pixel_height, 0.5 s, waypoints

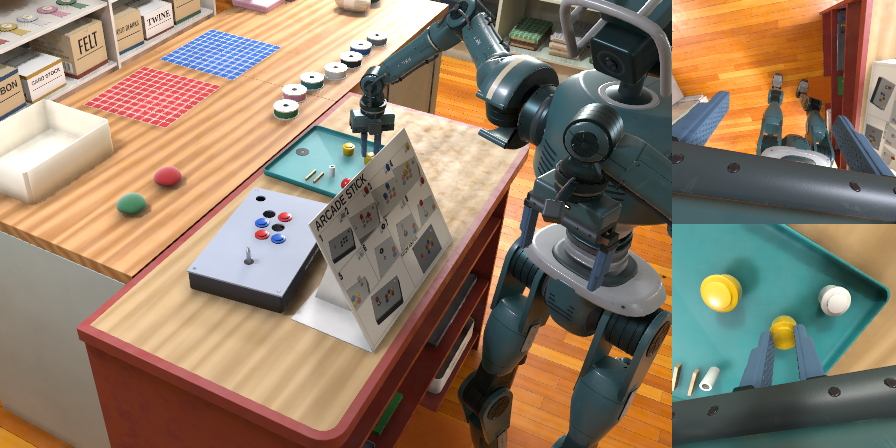R 118 1072 1745, 0 100 0, 98 0 18, 22. L 338 689 837, 0 100 0, -64 0 77, 110. Base. Camera 1114, 1 60 80, 100 -2 0

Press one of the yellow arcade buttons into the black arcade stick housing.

R337159103500500500490 L558258426 B500500500
